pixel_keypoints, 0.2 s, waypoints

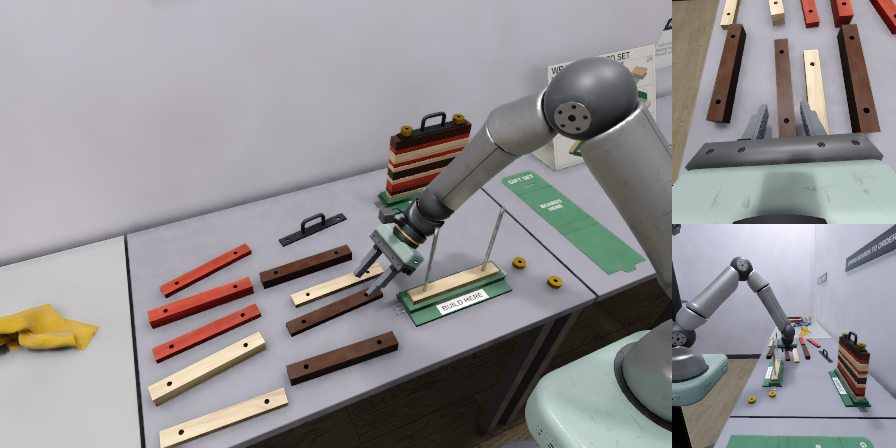R 65 121 924, -62 74 25, -46 -60 65, 46. Camera 777, -1 -74 -68

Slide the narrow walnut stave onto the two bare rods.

R565533519
